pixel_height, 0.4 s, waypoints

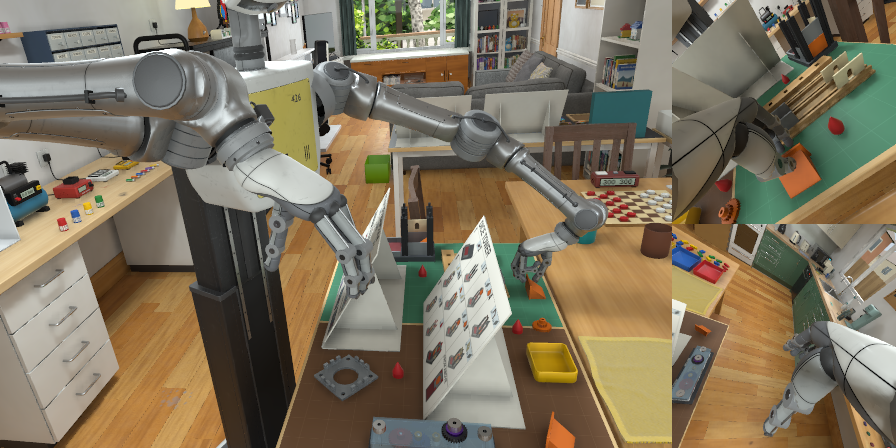R -46 279 508, 0 100 0, 87 0 -49, 104, tips 9 -10 133, 25 112 135, 6 113 135, -11 113 131. L 471 719 1171, -9 100 2, 97 9 -23, 16, tips 16 -34 134, 25 -66 136, 6 -66 136, -11 -44 71. Base. Camera 769, -3 40 91, 100 8 0

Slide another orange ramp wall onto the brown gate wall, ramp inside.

R316266490500500500500t500500500m500500500 L528277045500500500497t500498500i500502500m500503500r500500500 B500500500
